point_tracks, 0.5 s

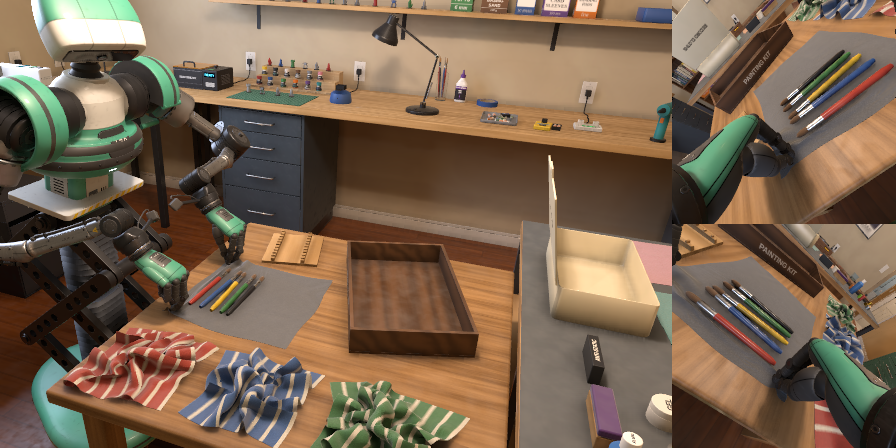R -364 180 1174, -1 91 42, 97 11 -22, 0, tips 14 44 124, 24 46 124, 6 47 125, -10 40 61, -21 40 55. L -283 93 1372, -2 92 40, -91 -19 37, 0, tips 15 -43 125, 23 -49 125, 8 -49 125, -10 -40 60, -21 -39 54. Base. Camera 1425, 4 -91 -42
0: (168.1, 255.7, 1.124)
1: (170.7, 301.8, 1.177)
2: (178.6, 303.1, 1.172)
3: (0.014, 0.044, 0.124)
4: (0.024, 0.046, 0.124)
5: (0.006, 0.047, 0.125)
6: (-0.010, 0.040, 0.061)
7: (-0.021, 0.040, 0.055)
10: (225.4, 216.2, 1.324)
11: (225.0, 257.1, 1.376)
12: (231.3, 258.7, 1.369)
13: (0.015, -0.043, 0.125)
14: (0.023, -0.049, 0.125)
15: (0.008, -0.049, 0.125)
16: (-0.010, -0.040, 0.060)
17: (-0.021, -0.039, 0.054)
base: (0.000, 0.000, 0.000)

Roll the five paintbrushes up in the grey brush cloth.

0: (167.7, 252.2, 1.121)
1: (170.2, 298.6, 1.173)
2: (178.1, 299.9, 1.168)
3: (0.018, 0.066, 0.115)
4: (0.020, 0.038, 0.120)
5: (0.005, 0.036, 0.119)
6: (-0.010, 0.041, 0.057)
7: (-0.021, 0.041, 0.052)
10: (225.4, 213.1, 1.321)
11: (224.9, 254.2, 1.373)
12: (231.3, 255.8, 1.365)
13: (0.018, -0.065, 0.115)
14: (0.020, -0.038, 0.121)
15: (0.005, -0.039, 0.120)
16: (-0.009, -0.041, 0.057)
17: (-0.021, -0.041, 0.051)
